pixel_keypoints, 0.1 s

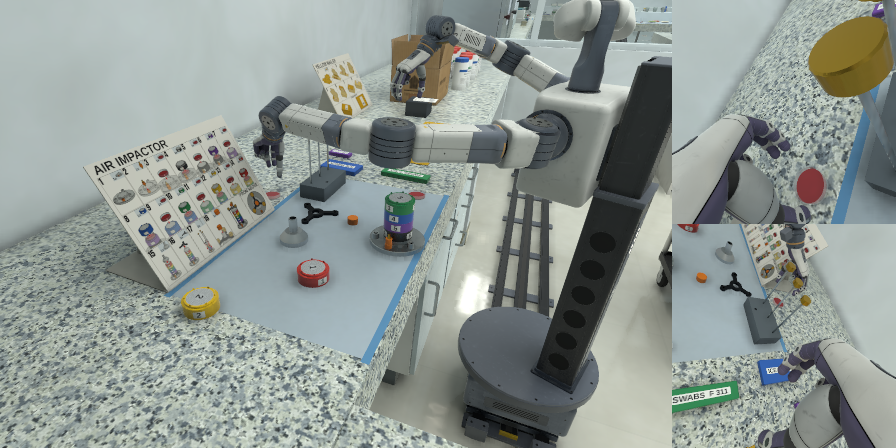R 239 -421 1358, 1 87 50, -93 19 -32, 63, tips 15 8 124, 24 86 125, 6 86 125, -10 40 66, -22 39 59. L -182 -169 1245, -2 84 54, 41 50 -76, 62, tips 15 -8 125, 24 -86 125, 6 -85 125, -10 -40 66, -21 -39 60. Base. Camera 567, 0 -87 -49

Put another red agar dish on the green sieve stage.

R575248500583305501559309499t500500500i500500500m500500500r500500500l500500499 L432374521439439518430421521t500500500m500500500r500500501l501500500 B500500500
